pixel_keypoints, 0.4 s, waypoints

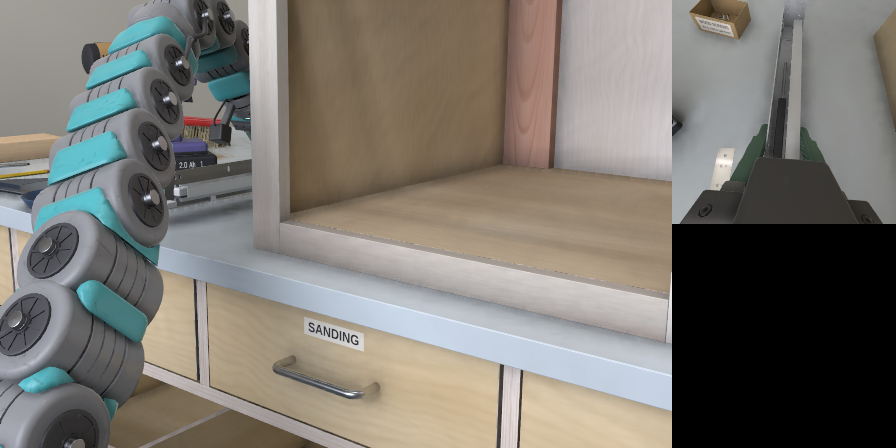R -73 -83 1417, 37 67 64, 79 13 -60, 42. Camera 301, 0 -98 -22

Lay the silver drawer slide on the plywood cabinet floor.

R411312486433397485457402489
